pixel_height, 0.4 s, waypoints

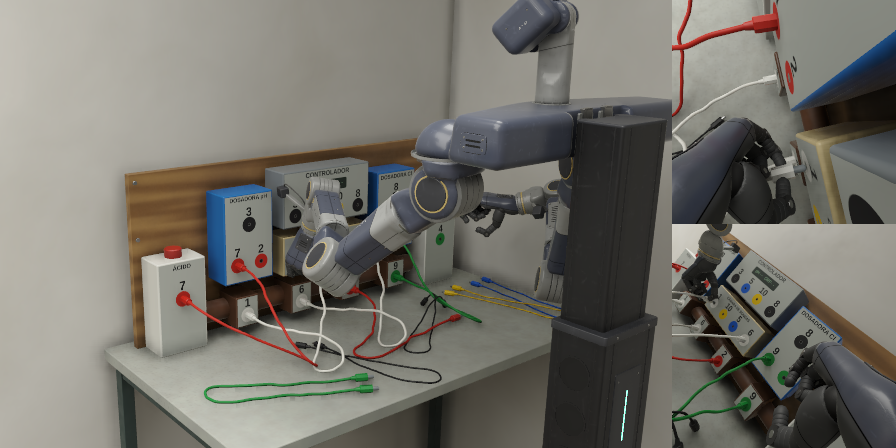R 354 552 2027, -56 80 21, -78 -60 16, 12, tips 17 28 106, 17 67 108, 6 43 74, -10 40 66, -21 39 59. L -72 616 1894, 12 65 75, 52 -68 51, 2, tips 14 -34 106, 18 -58 109, 7 -45 63, -10 -43 56, -22 -42 50. Base. Camera 769, 0 26 97, 100 -1 0

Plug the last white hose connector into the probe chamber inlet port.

R469227218500501500501t500500500i500500500m500500500r500500500l500500500 L301264154500500500498t504484492i504518489m500500500r500500500l500500499 B500500500
